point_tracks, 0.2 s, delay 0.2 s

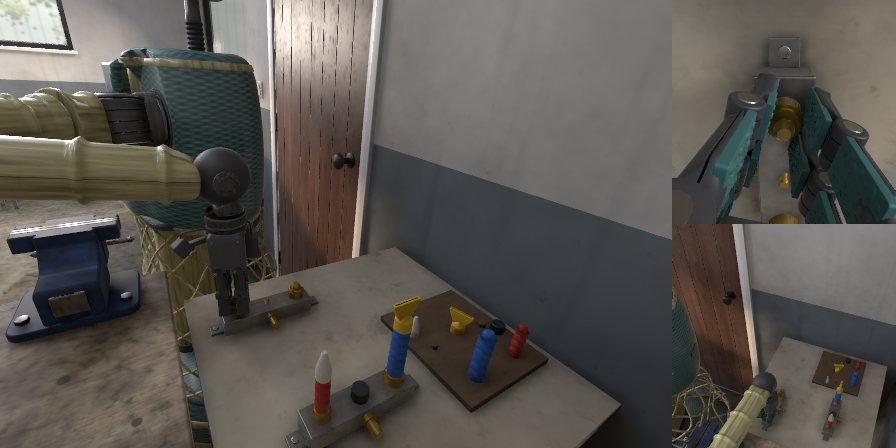R -185 139 581, -5 91 41, -22 -41 89, 20. Base. Camera 434, 5 -91 -41
0: (227.3, 240.6, 0.532)
1: (232.7, 306.3, 0.563)
2: (233.9, 292.8, 0.598)
base: (0.000, 0.000, 0.000)

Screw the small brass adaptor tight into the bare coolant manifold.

0: (227.7, 243.3, 0.533)
1: (230.0, 304.9, 0.574)
2: (236.6, 298.5, 0.591)
